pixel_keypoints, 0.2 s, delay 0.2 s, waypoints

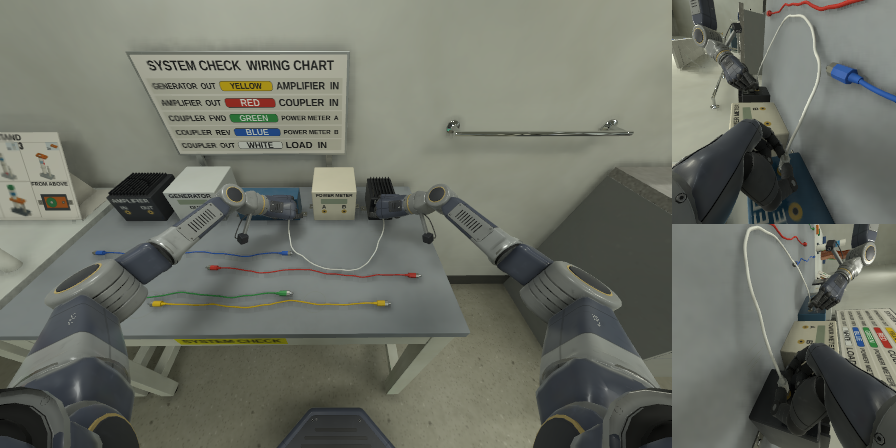R 160 -34 790, -4 6 100, -100 3 -4, 3, tips 20 33 107, 18 58 107, 6 45 63, -10 43 56, -22 42 51. L -159 -31 787, 5 6 100, -100 -6 5, 3, tips 20 -33 106, 18 -57 108, 6 -45 63, -10 -43 55, -22 -41 51. Base. Head 0 44. Camera 565, 0 -72 -69

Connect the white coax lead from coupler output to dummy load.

R554475511546481509543481509t500520489i504482488m500500500r500500500l500500500 L445477513452482510455483511t500480489i505519487m500501501r500501501l500500500 B500500500
